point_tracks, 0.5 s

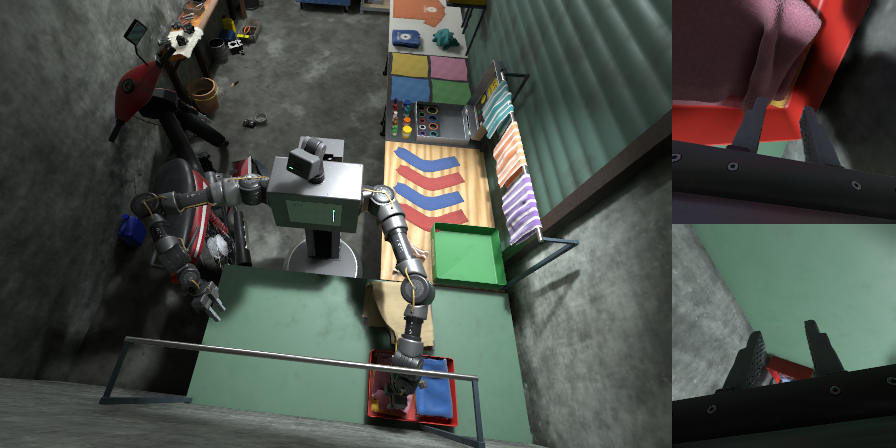R -458 351 1246, 37 80 47, 5 -52 85, 43. L 204 664 1199, -18 72 67, -7 67 -74, 35. Base. Camera 2278, 2 -48 -88
0: (200.8, 291.0, 1.191)
1: (215.2, 318.7, 1.220)
2: (221.0, 306.6, 1.273)
10: (399.2, 387.2, 1.118)
11: (389.6, 407.0, 1.178)
12: (388.7, 391.2, 1.219)
base: (0.000, 0.000, 0.000)

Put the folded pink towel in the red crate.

0: (200.8, 290.9, 1.191)
1: (215.2, 318.6, 1.220)
2: (221.1, 306.5, 1.273)
10: (400.3, 377.5, 1.099)
11: (390.3, 399.6, 1.155)
12: (389.3, 382.6, 1.200)
